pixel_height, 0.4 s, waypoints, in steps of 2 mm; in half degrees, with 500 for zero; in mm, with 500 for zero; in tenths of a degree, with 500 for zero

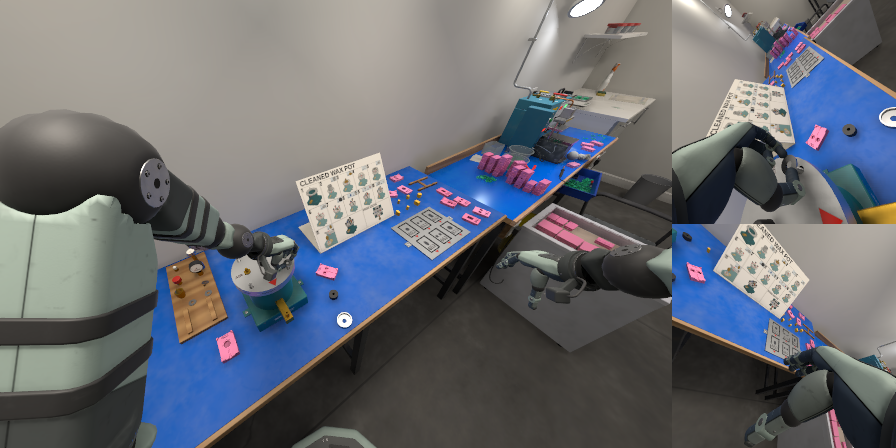R 394 427 275, 1 100 -1, -8 1 100, 81, tips 13 -10 103, 18 89 104, 3 90 105, -11 90 102. L -134 499 386, 2 100 3, -57 4 -82, 9, tips 14 -23 90, 15 -52 92, 5 -37 56, -9 -35 49. Base. Camera 1503, 0 67 74, 100 0 0

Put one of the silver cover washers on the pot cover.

R515282538 L287263501496500498497t500499499i500503498m500500500r500500501 B500500500
